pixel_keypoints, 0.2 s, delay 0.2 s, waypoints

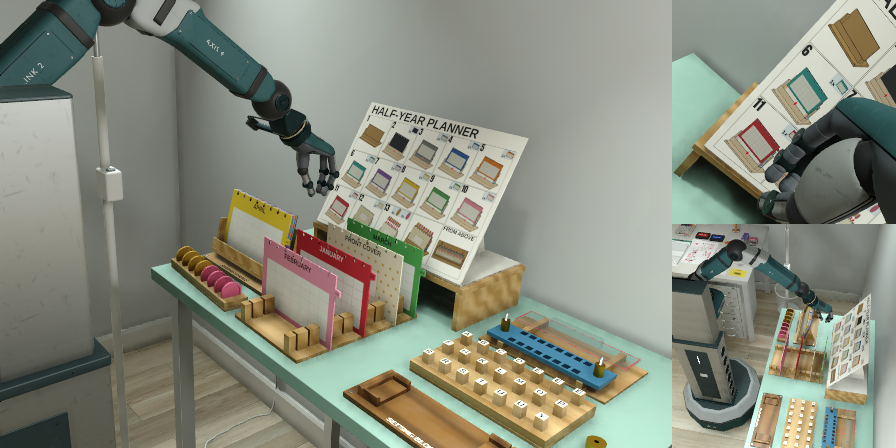R -42 -74 1387, 0 92 38, 78 -24 58, 8, tips 15 35 124, 21 58 125, 4 59 126. Base. Camera 603, 5 -94 -34

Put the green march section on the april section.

R479364500473449499486443502t500499500i500500500m500500500 B396500501
